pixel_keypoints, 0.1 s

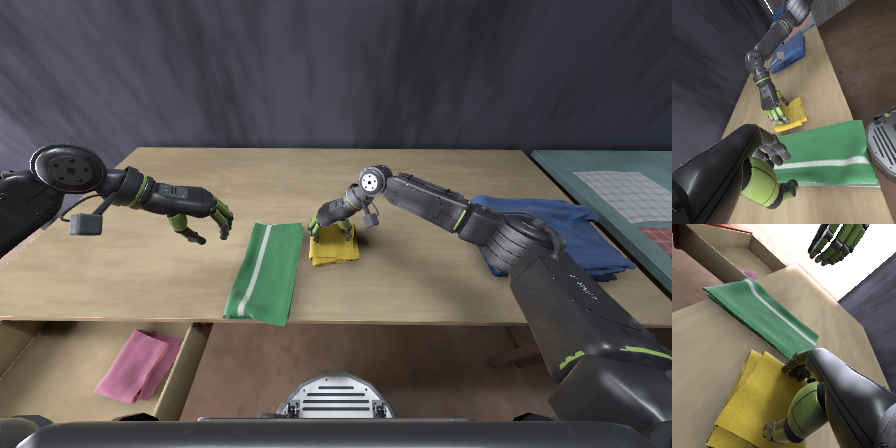R -12 40 651, 0 66 75, -100 0 0, 75, tips 15 2 124, 21 91 126, 4 92 126, -12 92 122, -27 90 109. L -265 26 479, 1 65 76, -91 31 -26, 27, tips 15 -25 124, 21 -68 126, 4 -68 125, -13 -69 122, -28 -71 110. Base. Head 0 49. Camera 1358, 0 -66 -75

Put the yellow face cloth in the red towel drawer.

R494480515511523513479522513t500500500i500500500m500499500r500500500l500503499 L347454500362523498389510502t500501500i500499499m500499500r500500500l500500500 B500500500
